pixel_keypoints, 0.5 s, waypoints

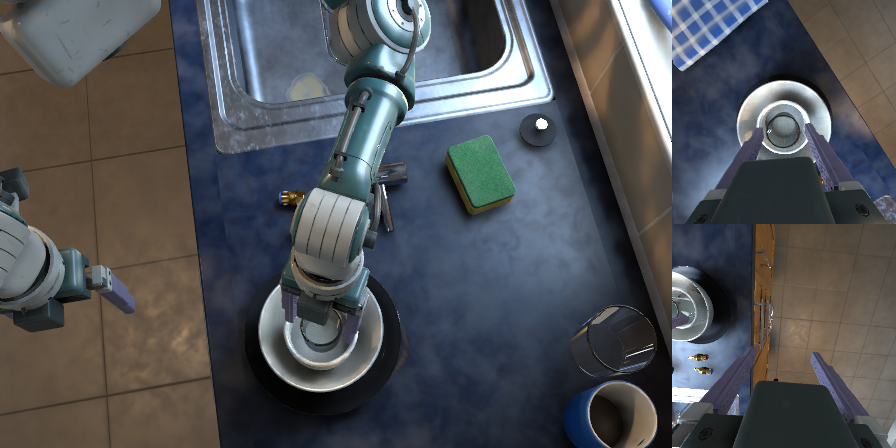R -264 91 733, 0 34 94, -98 17 -6, 80. L -18 115 817, -6 49 87, -94 -32 12, 60. Camera 903, 0 -34 -94

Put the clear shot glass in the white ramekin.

R203583500 L488534366439590386529638381
